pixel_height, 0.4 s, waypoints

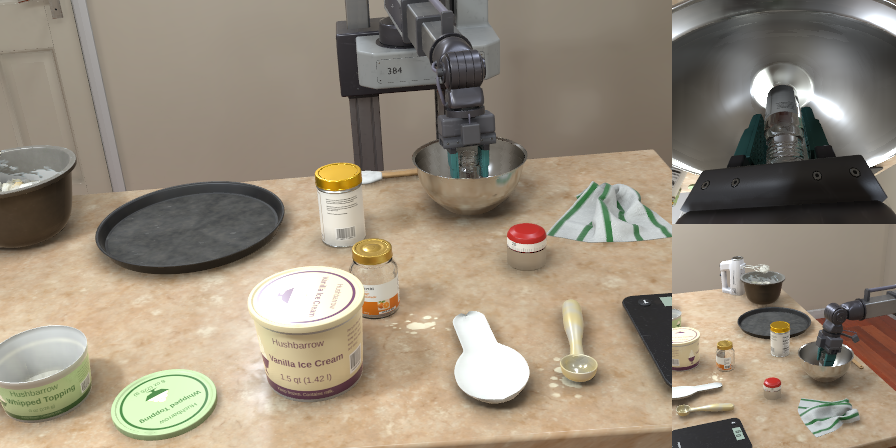R 189 645 1477, 2 98 -18, 100 -1 6, 42. Camera 715, -4 44 90, 100 9 0

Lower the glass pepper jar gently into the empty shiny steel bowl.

R468169070500500500528
